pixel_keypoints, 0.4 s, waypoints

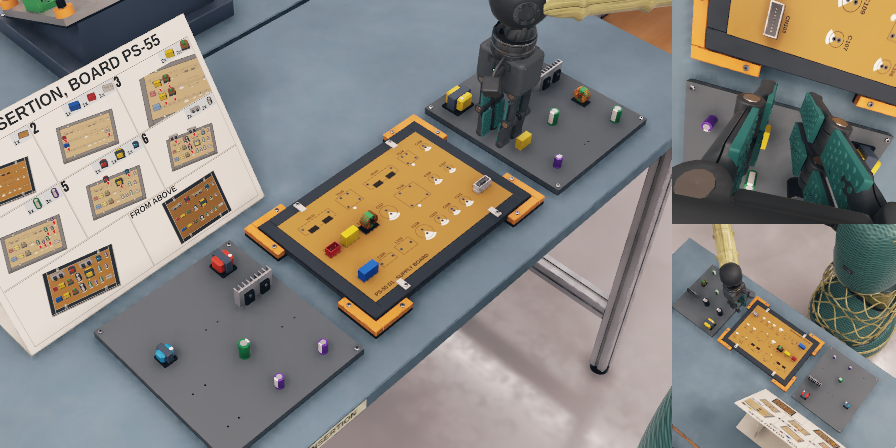R 250 -150 1546, -1 69 73, -70 -52 49, 25. Camera 1102, 0 -69 -72

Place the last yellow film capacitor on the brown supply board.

R700252528700355527678334527
